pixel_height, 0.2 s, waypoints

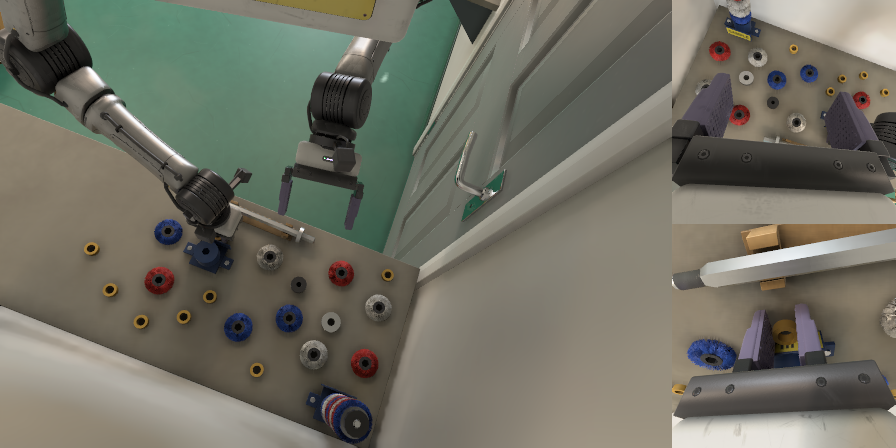R -138 822 282, 0 100 0, 94 0 -34, 24. L 47 575 233, -15 55 -82, -98 0 18, 94. Base. Camera 841, 13 93 35, 99 -13 0

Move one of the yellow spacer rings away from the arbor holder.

R218225040500501500498 L316212266500501500500 B500500500
